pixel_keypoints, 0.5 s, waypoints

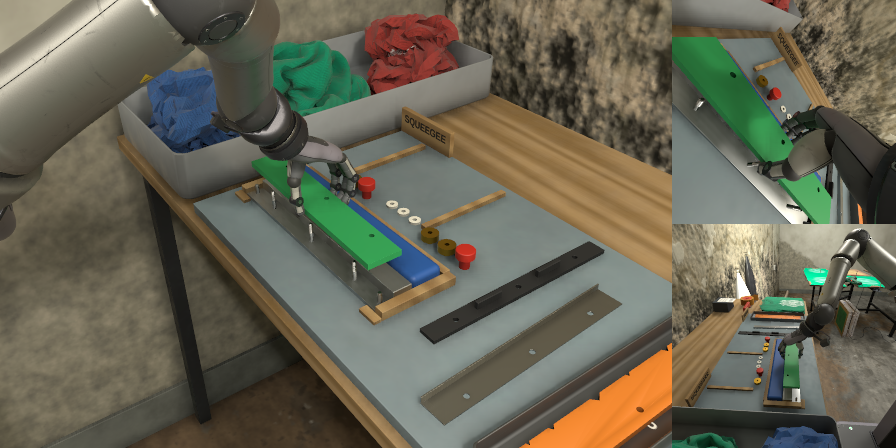R -22 -33 934, 6 85 53, 80 -36 48, 46, tips 13 7 105, 18 66 105, 3 66 105, -11 65 102. Base. Camera 582, -3 -82 -57

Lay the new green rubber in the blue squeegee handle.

R458363489451494492482474485t501524496i500486497m500492498r501496499 B500500500
